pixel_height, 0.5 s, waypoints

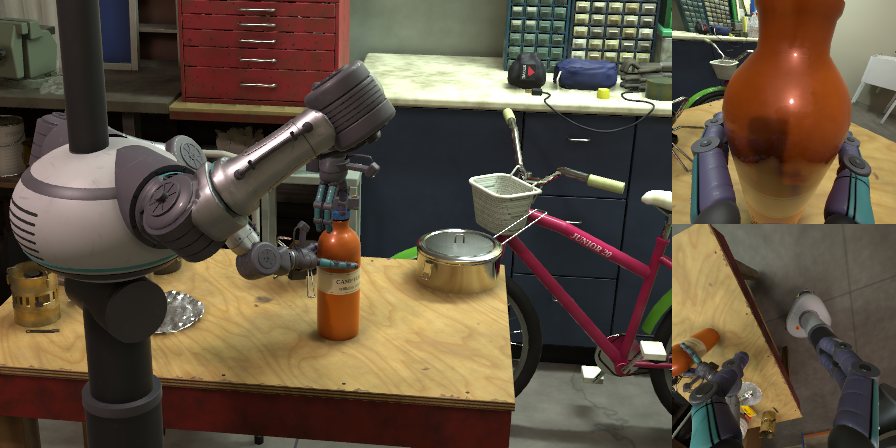R 2 525 1382, 0 100 0, -38 0 -93, 58, tips 0 -35 96, 8 34 97, -8 34 97. L 9 734 1727, 81 18 55, 56 0 -83, 83, tips 0 50 96, 8 -49 97, -8 -50 97. Camera 892, 0 36 93, 100 -1 0

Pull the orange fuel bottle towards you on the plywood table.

R333217368500500500501t500499500i500500500m500500500 L337260150498500503500t500499500i500502500m500502500
